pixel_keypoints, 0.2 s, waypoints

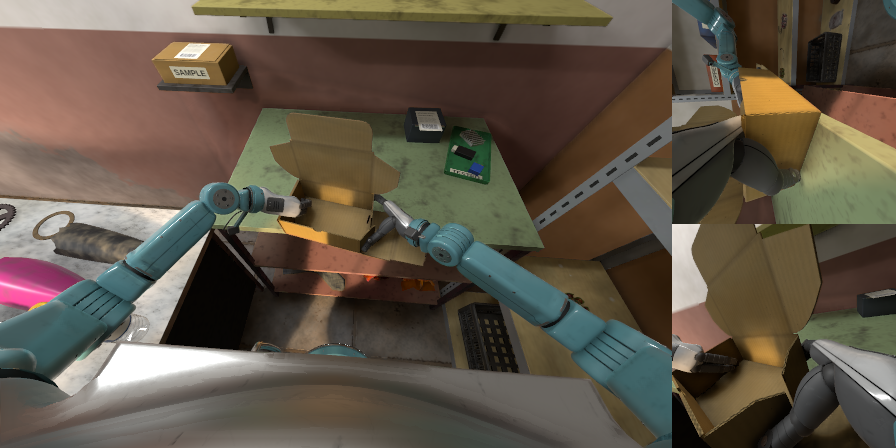R 69 -3 599, -83 26 50, 4 -86 51, 96, tips 16 -30 112, 21 124 110, 4 121 115. L -107 -58 649, 22 -20 96, -96 -20 18, 6, tips 17 -34 124, 21 -54 123, 4 -55 124. Base. Head 4 57. Camera 1340, 0 -54 -84

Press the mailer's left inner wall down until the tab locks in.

R568477508525525507524470507t500502501i500501500m500500500 L442482511460471505465473507t499487496i500502500m500501499 B500500500
